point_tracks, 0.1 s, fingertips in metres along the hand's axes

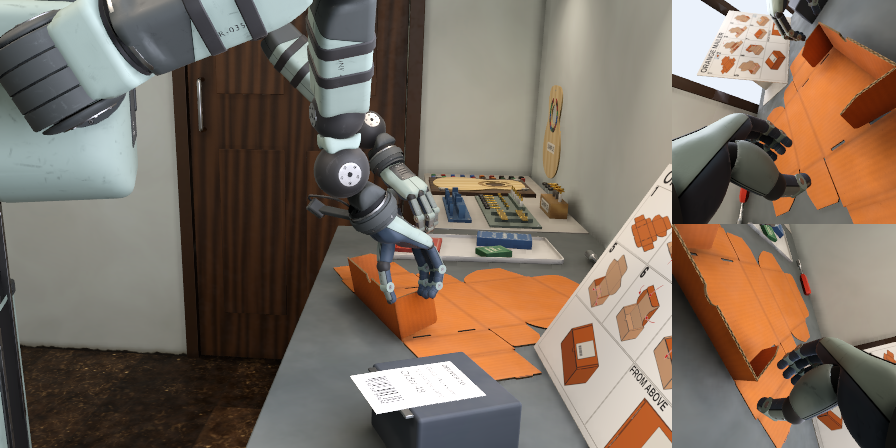R 98 94 888, 6 99 12, 88 -11 47, 39, tips 12 15 105, 17 68 105, 3 64 105, -10 65 102. L 134 9 1143, 19 94 28, -56 -13 82, 37, tips 13 -15 104, 18 -63 105, 4 -64 105, -10 -64 102. Base. Camera 390, 1 -97 -25
0: (401.1, 204.8, 0.873)
1: (387.8, 294.7, 0.874)
2: (422.9, 287.7, 0.901)
3 thumb: (0.012, 0.015, 0.105)
4 index: (0.017, 0.068, 0.105)
5 middle: (0.003, 0.064, 0.105)
6 ring: (-0.010, 0.065, 0.102)
10: (399.5, 162.7, 1.109)
11: (400.4, 225.9, 1.166)
12: (421.3, 230.2, 1.119)
13 thumb: (0.013, -0.015, 0.104)
14 index: (0.018, -0.063, 0.105)
15 middle: (0.004, -0.064, 0.105)
16 ring: (-0.010, -0.064, 0.102)
base: (0.000, 0.000, 0.000)

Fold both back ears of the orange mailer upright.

0: (411.0, 190.0, 0.858)
1: (404.4, 282.5, 0.856)
2: (435.2, 272.5, 0.892)
3 thumb: (0.013, 0.014, 0.105)
4 index: (0.017, 0.066, 0.105)
5 middle: (0.003, 0.065, 0.105)
10: (399.0, 162.5, 1.109)
11: (399.9, 225.7, 1.166)
12: (421.0, 230.0, 1.119)
14 index: (0.018, -0.064, 0.105)
15 middle: (0.004, -0.065, 0.106)
16 ring: (-0.010, -0.063, 0.102)
